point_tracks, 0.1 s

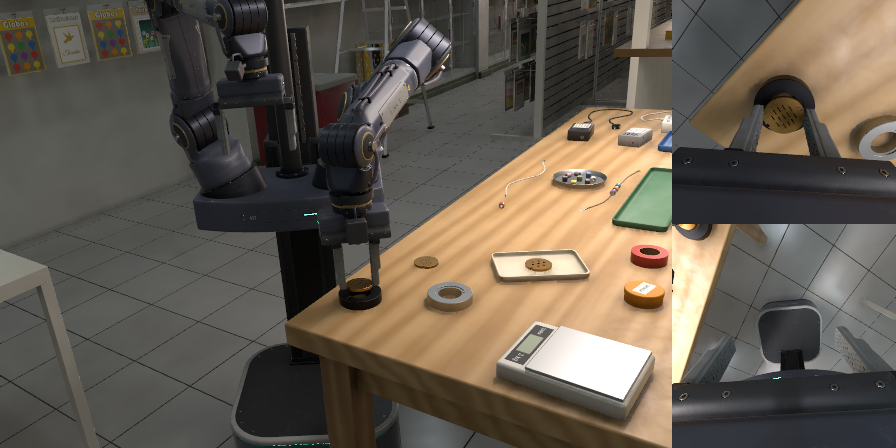R -138 -142 1094, 9 93 37, -100 7 6, 110. L 37 90 1003, 9 94 32, 99 -12 7, 44. Camera 495, -9 -93 -37
0: (248.9, 76.6, 1.050)
1: (293.8, 141.5, 1.090)
2: (222.4, 147.0, 1.098)
10: (351.5, 208.5, 0.965)
11: (376.8, 275.2, 1.006)
12: (338.5, 280.2, 1.001)

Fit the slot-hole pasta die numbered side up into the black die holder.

0: (248.9, 76.6, 1.050)
1: (293.9, 141.6, 1.090)
2: (222.5, 147.0, 1.098)
10: (351.8, 211.5, 0.973)
11: (375.6, 279.0, 1.008)
12: (340.9, 283.4, 1.005)
